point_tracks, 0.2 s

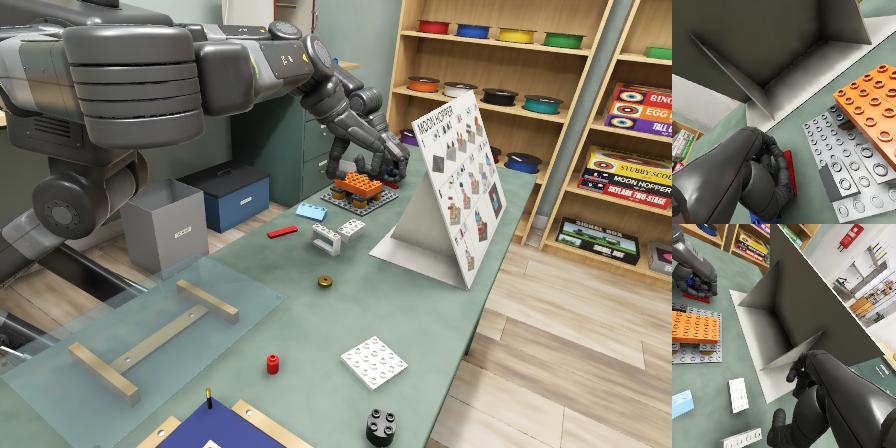R 38 -76 711, -7 87 48, 98 -2 19, 24, tips 17 19 106, 16 74 108, 6 43 74, -10 40 66, -22 39 59. L 144 -112 1064, -8 87 48, -86 -30 41, 0, tips 17 -40 106, 20 -51 108, 6 -44 68, -10 -41 61, -21 -40 55. Base. Camera 1173, 8 -87 -49
0: (362.8, 115.2, 0.654)
1: (343.9, 181.5, 0.707)
2: (367.7, 181.5, 0.715)
3: (0.017, 0.019, 0.106)
4: (0.016, 0.074, 0.108)
5: (0.006, 0.043, 0.074)
6: (-0.010, 0.040, 0.066)
7: (-0.022, 0.039, 0.059)
10: (394.4, 138.8, 1.006)
11: (384.4, 180.9, 1.068)
12: (391.1, 182.8, 1.060)
13: (0.017, -0.040, 0.106)
14: (0.020, -0.051, 0.108)
15: (0.006, -0.044, 0.068)
16: (-0.010, -0.041, 0.061)
17: (-0.021, -0.040, 0.055)
base: (0.000, 0.000, 0.000)

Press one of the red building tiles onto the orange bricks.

0: (362.7, 115.1, 0.653)
1: (343.8, 181.4, 0.707)
2: (367.5, 181.4, 0.715)
3: (0.016, 0.019, 0.107)
4: (0.016, 0.075, 0.108)
5: (0.006, 0.043, 0.073)
6: (-0.010, 0.041, 0.066)
7: (-0.021, 0.039, 0.058)
10: (393.9, 142.2, 1.009)
11: (384.0, 184.0, 1.071)
12: (390.7, 185.9, 1.063)
13: (0.018, -0.041, 0.105)
14: (0.019, -0.049, 0.107)
16: (-0.010, -0.040, 0.061)
17: (-0.021, -0.040, 0.054)
